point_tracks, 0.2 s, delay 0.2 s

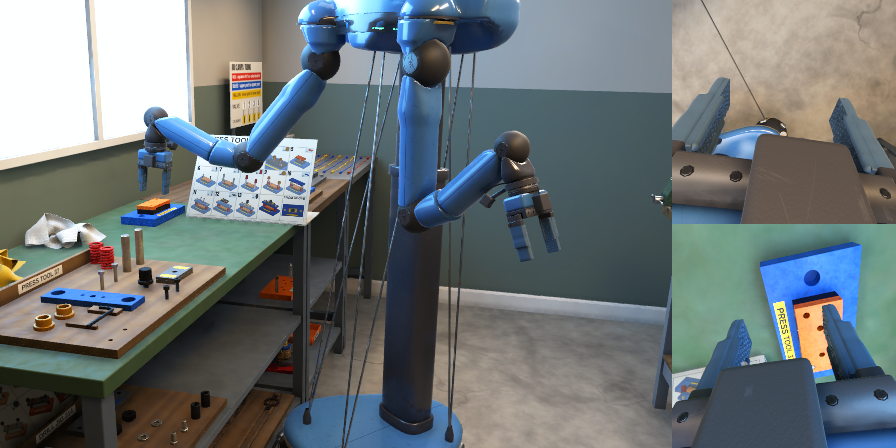R -581 -113 2066, -10 96 27, -97 -16 19, 68. L 428 56 1357, 25 97 -6, -75 15 -64, 94. Base. Camera 1376, 2 -97 -24
0: (154.3, 150.5, 2.034)
1: (165.9, 189.6, 2.058)
2: (140.8, 185.6, 2.075)
10: (523.7, 194.5, 1.365)
11: (523.4, 254.6, 1.321)
12: (553.3, 245.0, 1.394)
base: (0.000, 0.000, 0.000)

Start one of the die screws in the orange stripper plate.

0: (160.0, 155.3, 1.943)
1: (167.9, 197.0, 1.966)
2: (141.9, 190.1, 1.981)
